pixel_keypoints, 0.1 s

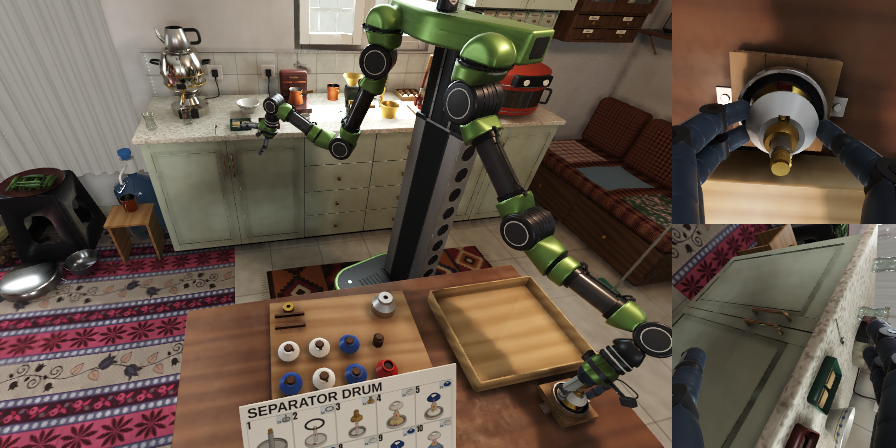R -402 -400 1628, -78 27 57, -54 -76 -37, 126, tips 0 -75 146, 12 74 147, -12 74 147. L 600 425 863, -6 77 64, -97 10 -21, 52, tips 0 34 145, 12 -35 147, -12 -34 146. Base. Camera 902, 6 -77 -64

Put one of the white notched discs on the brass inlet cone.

R432357500424392500405353500i500500500m500500500 L760718507725756508743749504t500492499i500507499m500506499 B500500500
